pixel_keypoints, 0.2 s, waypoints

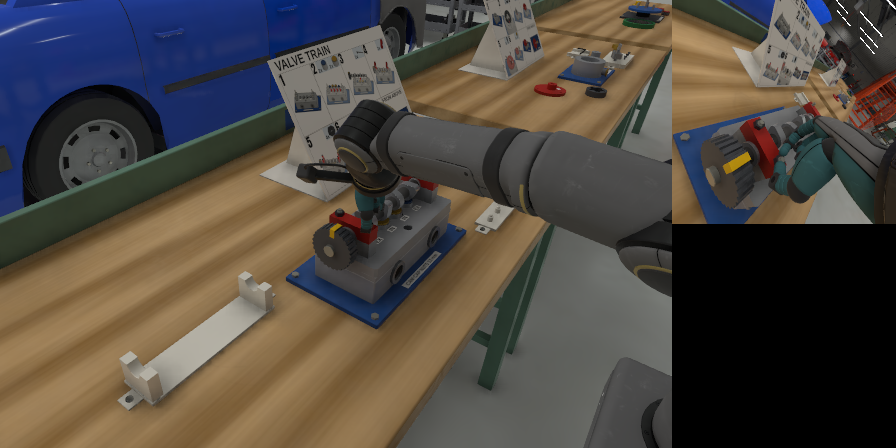R 49 2 733, -3 83 56, 28 -53 80, 4, tips 13 27 90, 16 48 93, 6 37 53. Base. Camera 1388, 3 -83 -56

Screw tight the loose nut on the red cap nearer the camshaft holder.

R537391500529508497533493502t499498500i499502500m500500500 B500500500
